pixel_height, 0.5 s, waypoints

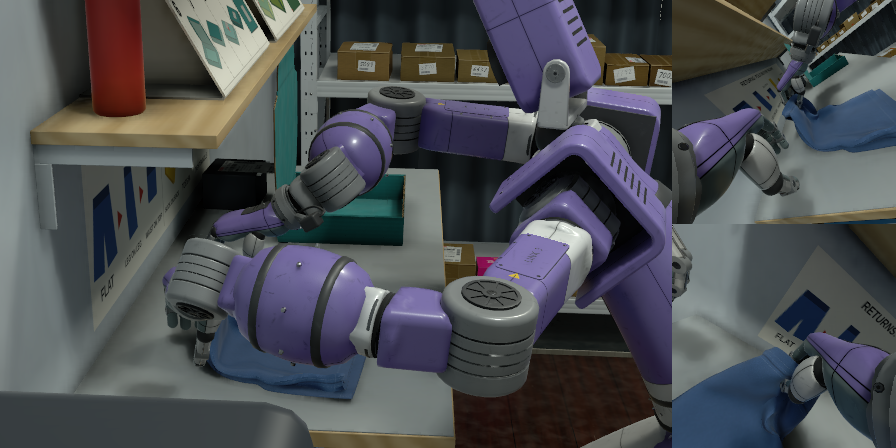R -154 563 1360, -26 97 6, -95 -26 19, 0, tips 12 49 120, 22 59 125, 3 61 125, -13 55 122. L -167 547 1149, -14 93 34, 21 36 -91, 45, tips 15 -17 125, 21 -77 126, 4 -77 126, -13 -77 122. Base. Camera 655, 0 33 94, 100 -1 0

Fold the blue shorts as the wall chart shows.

R253281098503498512501t509530480i498475488m502486494r500500500 L197337108500500500501t500500500i500500500m500501500r500500500 B500500500
